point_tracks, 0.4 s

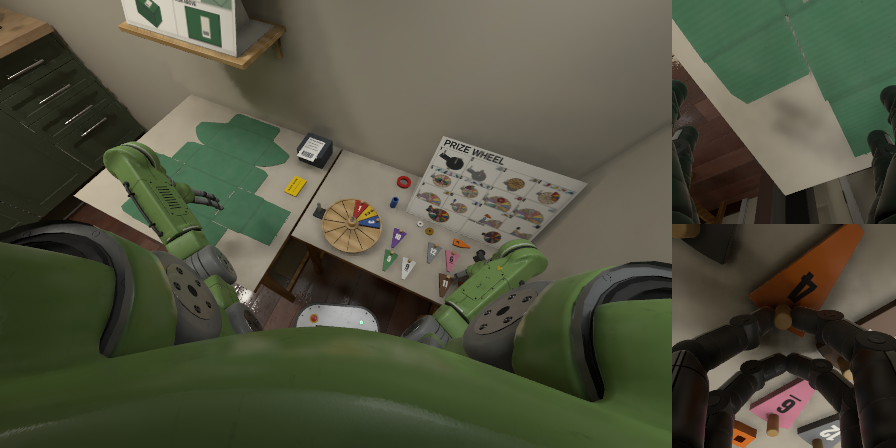R 441 191 762, 0 43 90, -96 26 -12, 6, tips 19 -11 147, 18 11 146, -18 7 144, -18 -4 144. L -455 -30 731, 0 43 90, 81 -53 25, 126, tips 18 74 147, 18 -74 147, -18 -74 147, -18 74 147. Base. Camera 794, 0 -43 -90
0: (486.2, 270.8, 0.653)
1: (468.1, 278.0, 0.764)
2: (461.2, 280.2, 0.760)
3: (0.019, -0.011, 0.147)
4: (0.018, 0.011, 0.146)
5: (-0.018, 0.007, 0.144)
6: (-0.018, -0.004, 0.144)
10: (171.2, 193.8, 0.623)
11: (216.7, 202.7, 0.749)
12: (173.3, 225.8, 0.713)
13: (0.018, 0.074, 0.147)
14: (0.018, -0.074, 0.147)
15: (-0.018, -0.074, 0.147)
16: (-0.018, 0.074, 0.147)
base: (0.000, 0.000, 0.000)

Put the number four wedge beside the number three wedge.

0: (488.4, 266.1, 0.632)
1: (469.1, 274.8, 0.742)
2: (463.4, 276.0, 0.740)
3: (0.019, 0.000, 0.142)
4: (0.018, -0.006, 0.139)
5: (-0.018, -0.003, 0.140)
6: (-0.018, 0.006, 0.139)
10: (171.3, 193.8, 0.623)
11: (216.7, 202.6, 0.749)
12: (173.3, 225.7, 0.713)
